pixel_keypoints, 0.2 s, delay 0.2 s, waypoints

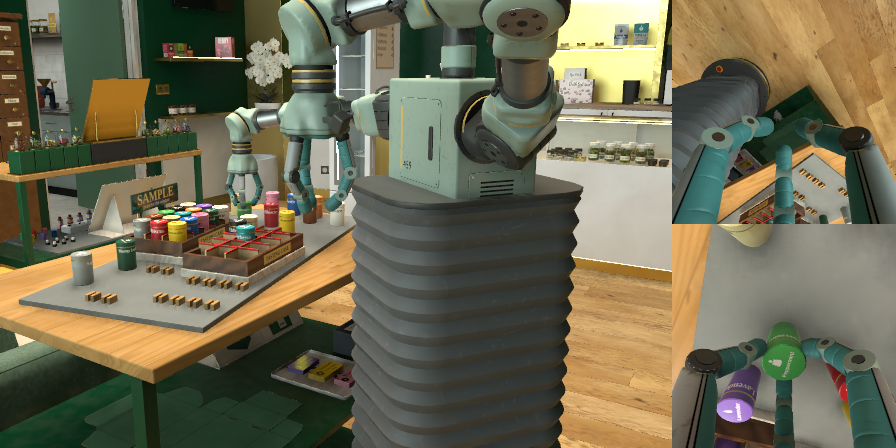R -278 -66 1960, 1 97 24, 89 10 -45, 40, tips 0 -28 147, 24 14 147, -24 14 147. L -28 -33 908, 1 97 23, -60 19 -77, 26, tips 0 21 147, 18 -10 147, -18 -11 147. Base. Camera 470, 0 -97 -23

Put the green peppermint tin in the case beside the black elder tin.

R406406500402464498414466502t500512495i484490492m515491492 L479334498470467501488460497t500500501i500500500m500500500 B500500500
